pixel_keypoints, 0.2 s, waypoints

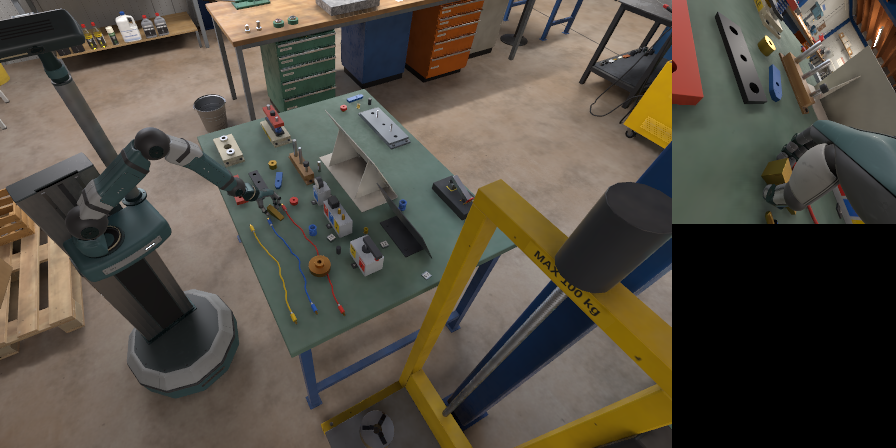R -284 -63 1616, 22 74 64, 62 -61 50, 35, tips 15 22 125, 21 72 125, 4 72 125. Base. Camera 1226, 0 -63 -77

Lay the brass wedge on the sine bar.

R426444500432482502438474498t500508500i501492500m500492500 B500500500
